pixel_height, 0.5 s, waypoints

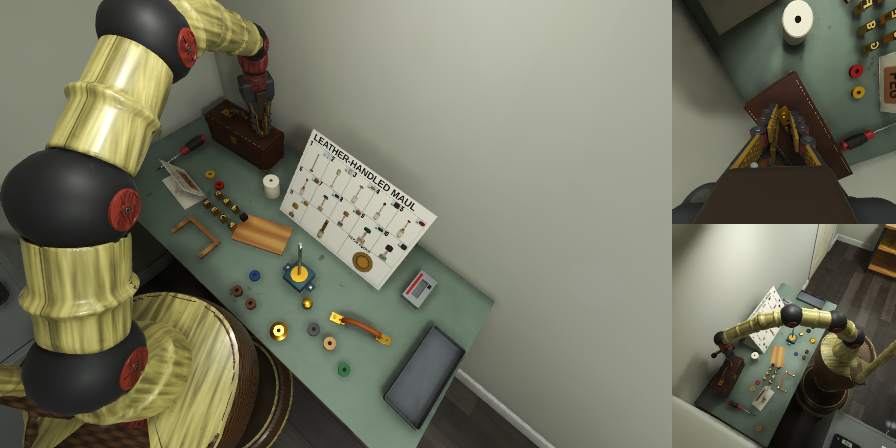R -160 731 762, 0 100 0, -89 -1 -45, 18. Base. Camera 886, 10 87 49, 99 -12 0

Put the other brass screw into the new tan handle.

R261128144
